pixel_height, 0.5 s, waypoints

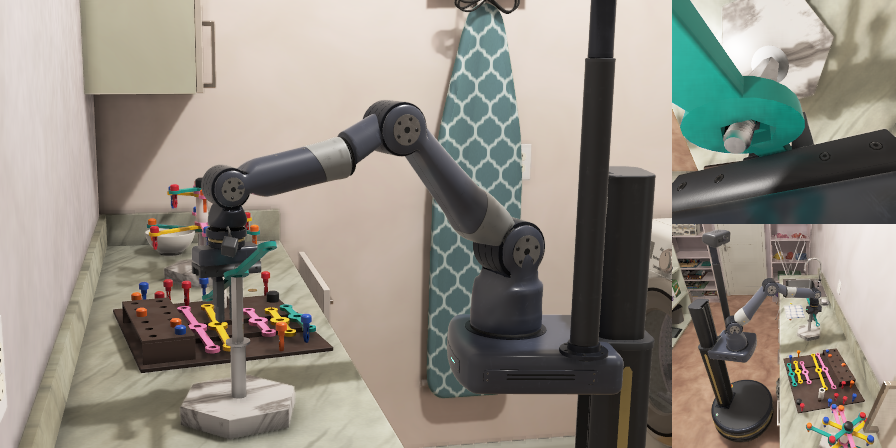R -188 463 1551, -1 100 -2, -89 -2 -46, 15. Base. Camera 633, 0 19 98, 100 0 0

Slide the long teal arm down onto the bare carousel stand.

R226293204502501499510 B500500500
